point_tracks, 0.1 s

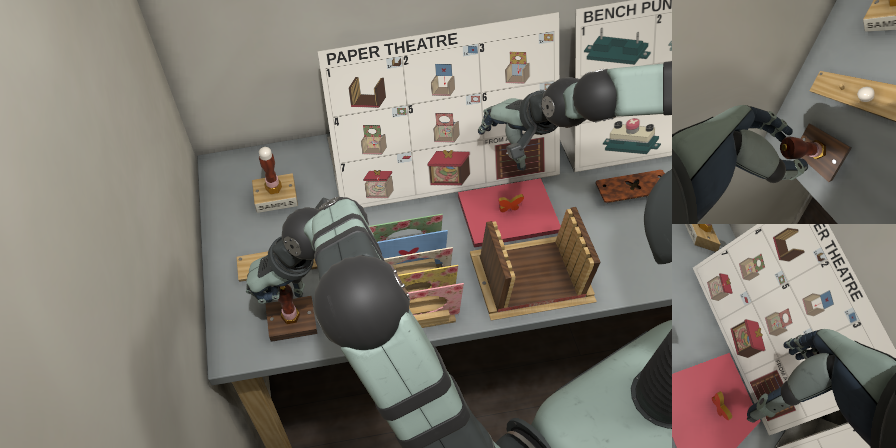R 282 -132 1168, 8 57 82, -51 -68 52, 81, tips 13 -10 103, 18 89 104, 3 90 105, -11 90 102. L -85 108 1098, 25 57 78, 96 -5 -27, 36, tips 13 -15 104, 20 -63 106, 5 -64 106, -9 -34 55. Base. Camera 1856, -8 -57 -82
0: (510.6, 93.8, 1.070)
1: (520.6, 164.0, 1.142)
2: (482.8, 127.0, 1.195)
3: (0.013, -0.010, 0.103)
4: (0.018, 0.089, 0.104)
5: (0.003, 0.090, 0.105)
6: (-0.011, 0.090, 0.102)
10: (255.9, 250.2, 1.005)
11: (298.4, 290.7, 1.091)
12: (265.4, 291.6, 1.106)
13: (0.013, -0.015, 0.104)
14: (0.020, -0.063, 0.106)
15: (0.005, -0.064, 0.106)
16: (-0.009, -0.034, 0.055)
base: (0.000, 0.000, 0.000)

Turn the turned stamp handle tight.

0: (510.5, 93.9, 1.070)
1: (520.5, 164.1, 1.142)
2: (482.7, 127.0, 1.194)
10: (257.3, 255.8, 0.999)
11: (298.2, 283.5, 1.098)
12: (266.4, 298.9, 1.098)
13: (0.013, -0.014, 0.104)
14: (0.020, -0.064, 0.106)
